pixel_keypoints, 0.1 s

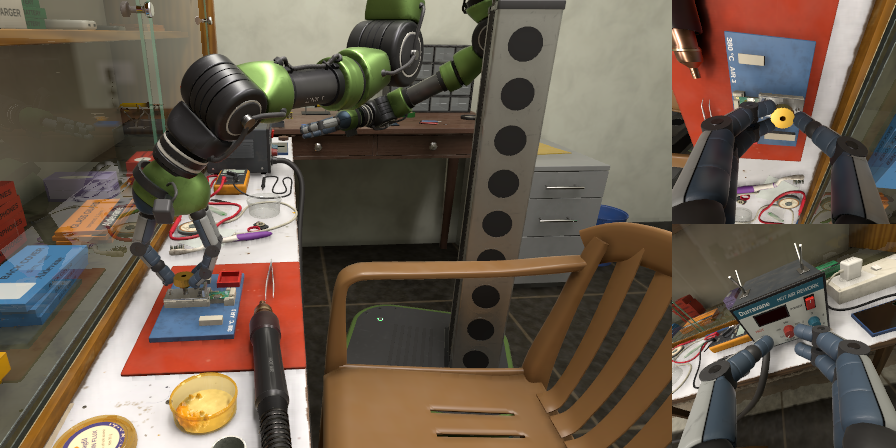R -80 -255 1276, -96 26 1, -3 -14 99, 22, tips 0 -20 146, 12 19 146, -12 19 146. L -202 64 612, -2 93 38, -99 2 -10, 18, tips 0 19 145, 12 -17 147, -12 -16 147. Base. Camera 348, 2 -93 -38

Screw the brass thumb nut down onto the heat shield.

R512343500470359497470360503t500500500i500500500m500500500 L336448505338578505355577503t500495499i500506498m500503499
